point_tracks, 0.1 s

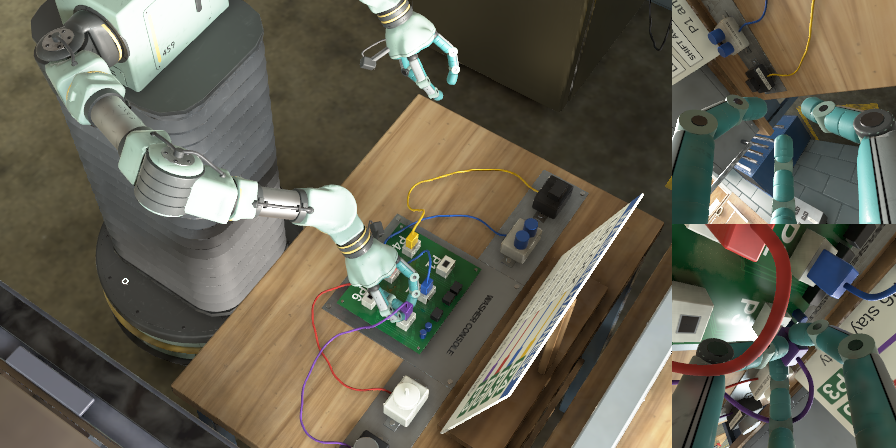R 117 147 1847, 52 72 46, 64 3 -77, 9, tips 0 -5 140, 16 4 145, -16 4 145. L 188 -255 1934, 51 73 45, -63 -4 78, 35, tips 0 26 147, 22 -13 147, -21 -13 147. Base. Camera 1701, -2 -53 -84
0: (366.8, 258.2, 1.792)
1: (395.7, 305.6, 1.858)
2: (406.9, 307.1, 1.836)
3: (0.000, -0.005, 0.140)
4: (0.016, 0.004, 0.145)
5: (-0.016, 0.004, 0.145)
10: (405.9, 31.6, 1.880)
11: (427.0, 85.5, 1.956)
12: (447.8, 83.6, 1.913)
13: (0.000, 0.026, 0.147)
14: (0.022, -0.013, 0.147)
15: (-0.021, -0.013, 0.147)
base: (0.000, 0.000, 0.000)

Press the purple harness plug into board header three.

0: (366.6, 261.7, 1.802)
1: (395.0, 308.6, 1.869)
2: (406.4, 310.2, 1.846)
3: (0.000, 0.005, 0.134)
4: (-0.014, -0.008, 0.125)
5: (0.014, -0.008, 0.125)
10: (406.0, 31.8, 1.880)
11: (427.2, 85.6, 1.956)
12: (447.9, 83.7, 1.913)
